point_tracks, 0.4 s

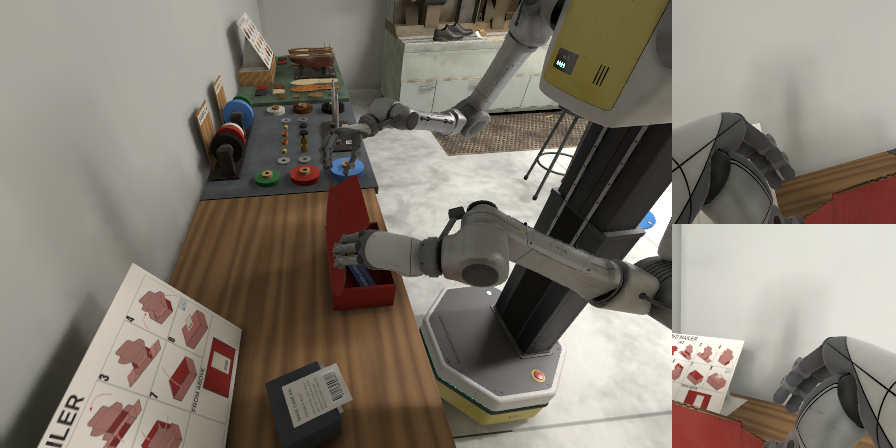R 6 -156 891, -25 97 -5, -89 -25 -38, 36, tips 14 25 134, 25 77 135, 7 77 135, -11 77 131. L 39 60 639, -42 27 87, 89 27 35, 35, tips 14 -25 134, 25 -76 135, 6 -77 135, -12 -77 131. Base. Camera 715, -2 -76 -65
0: (347.9, 124.3, 0.897)
1: (346.1, 169.3, 0.902)
2: (328.0, 162.9, 0.880)
3: (0.014, 0.025, 0.134)
4: (0.025, 0.077, 0.135)
5: (0.007, 0.077, 0.135)
6: (-0.011, 0.077, 0.131)
10: (389.5, 240.0, 0.535)
11: (366.9, 257.0, 0.649)
12: (342.3, 250.2, 0.629)
13: (0.014, -0.025, 0.134)
14: (0.025, -0.076, 0.135)
15: (0.006, -0.077, 0.135)
16: (-0.012, -0.077, 0.131)
base: (0.000, 0.000, 0.000)

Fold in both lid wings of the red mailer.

0: (337.4, 120.9, 0.892)
1: (342.1, 166.3, 0.916)
2: (322.6, 163.8, 0.904)
4: (0.025, 0.076, 0.135)
5: (0.006, 0.076, 0.135)
6: (-0.011, 0.076, 0.131)
10: (370.8, 248.7, 0.518)
11: (363.9, 265.5, 0.634)
12: (336.3, 263.6, 0.623)
15: (0.007, -0.076, 0.135)
16: (-0.011, -0.077, 0.131)
